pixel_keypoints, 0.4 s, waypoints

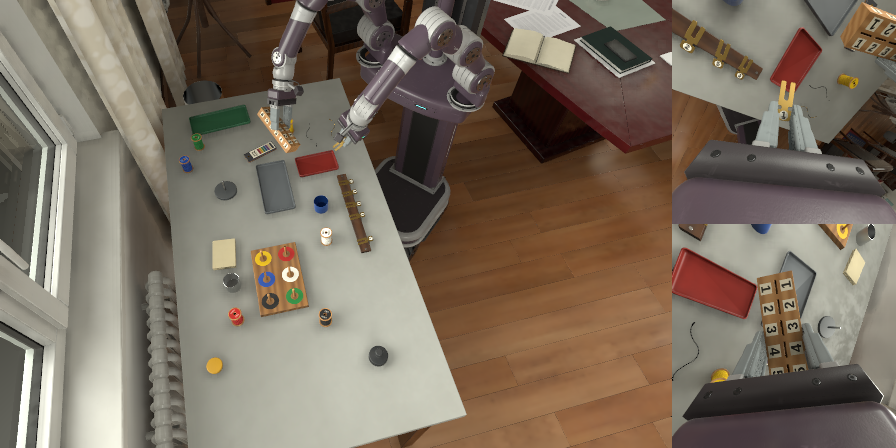R -191 -342 1630, -10 91 40, -59 27 -76, 49. L 30 -281 1565, -26 27 93, -59 -80 7, 19. Base. Camera 1373, 0 -53 -85

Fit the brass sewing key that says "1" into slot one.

R464289500463340498457343498 L499323516491337517494344520 B500500500
